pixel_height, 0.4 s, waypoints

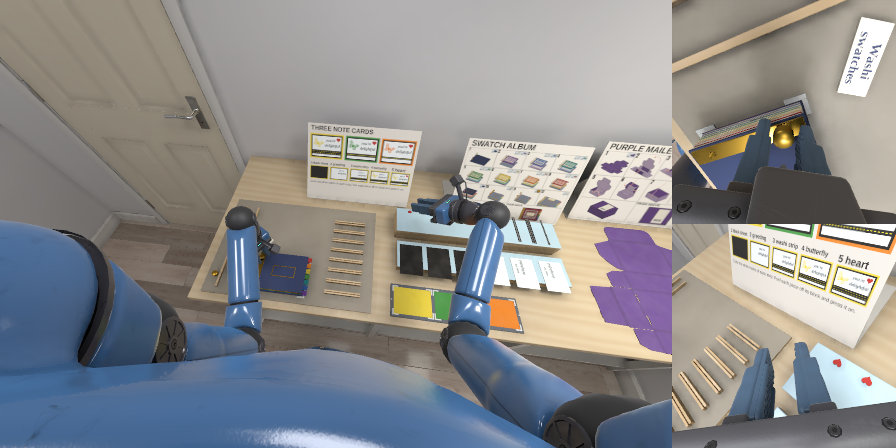R 267 646 488, -57 58 59, 76 10 64, 22. L -256 781 372, 0 100 0, 62 0 78, 27. Base. Head 11 57. Camera 843, 0 84 54, 100 0 0

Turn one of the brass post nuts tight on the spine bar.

R417204197 L261255062500401500500 B500500500 E500500
